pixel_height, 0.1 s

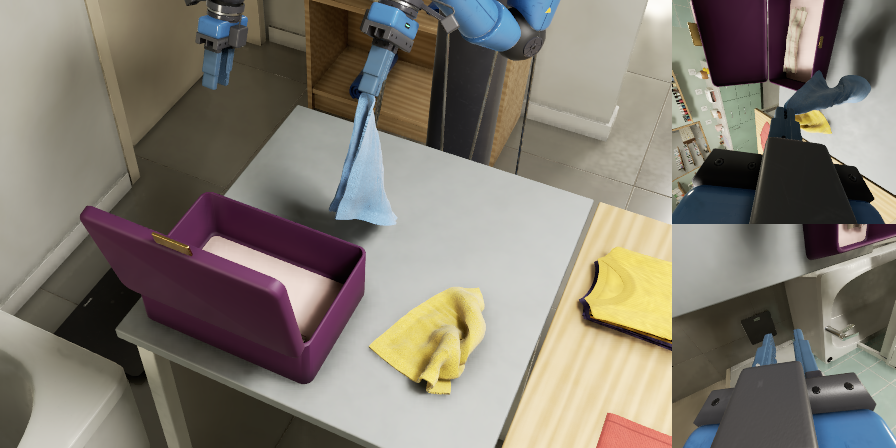R -231 1013 1298, -19 93 -33, -46 -38 -80, 28. L 52 860 1083, -34 72 -60, 43 69 58, 2. Base. Camera 1225, 0 74 67, 100 0 0

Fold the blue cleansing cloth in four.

R215079212 L369086365500500500501 B500500500
